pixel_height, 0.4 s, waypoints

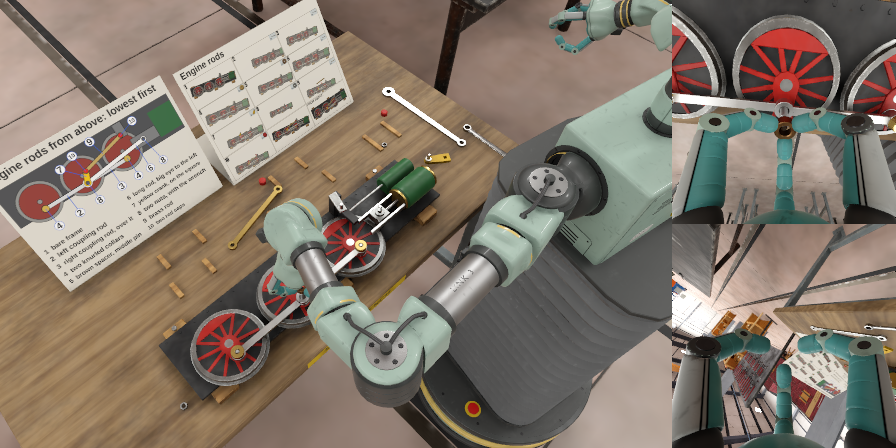R 543 859 1130, -69 58 44, -43 16 -89, 34, tips 0 -25 133, 22 13 133, -21 12 133. L -74 970 467, 0 100 0, 18 0 98, 18, tips 0 18 132, 15 -7 132, -14 -7 132. Base. Camera 1071, 0 84 54, 100 0 0

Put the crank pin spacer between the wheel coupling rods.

R554028211500500500501t500501500i500500500m500500500 L301290090500500500486t500496498i493504495m507503496 B500500500
